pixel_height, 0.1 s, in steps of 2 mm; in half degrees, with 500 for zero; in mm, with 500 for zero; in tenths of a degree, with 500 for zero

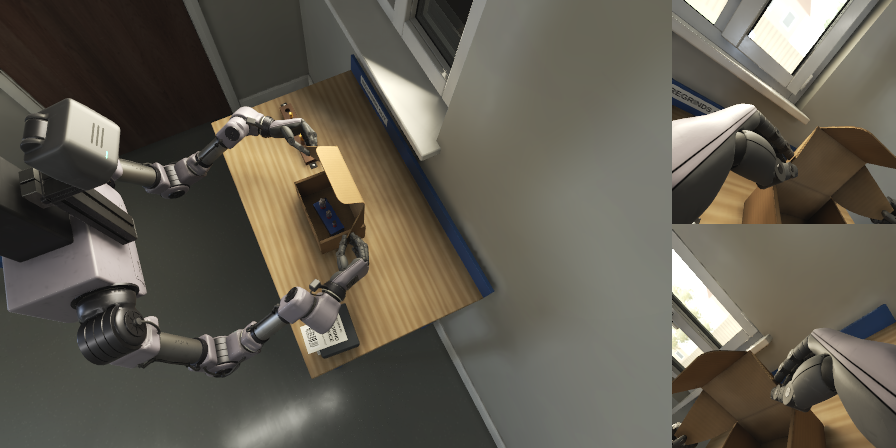R 3 1041 354, -11 20 97, 98 -13 14, 4, tips 16 35 125, 21 56 125, 5 54 124, -11 48 121, -29 50 110. L -112 1041 638, 60 20 -77, -80 14 -58, 5, tips 16 -33 125, 21 -54 126, 5 -52 125, -11 -46 121, -28 -48 110. Base. Camera 2026, -3 93 36, 100 3 0

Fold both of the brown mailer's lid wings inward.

R348237493500498500496t500516495i499494498m500498499r500500500l500500500 L310149493500502500495t500483495i499507498m500502499r500500500l500499500 B500500500
